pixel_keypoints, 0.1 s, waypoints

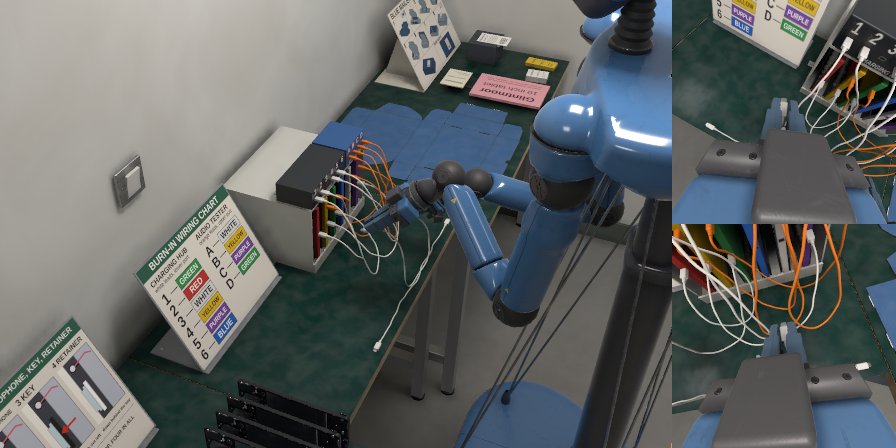R 194 -35 2115, -67 29 69, 48 -54 69, 11. L 84 3 1902, -76 49 43, 5 -61 79, 11. Base. Camera 1395, -1 -79 -62

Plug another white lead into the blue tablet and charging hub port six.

R586448510550474510553468506 L573451505534478510533485515 B500500500
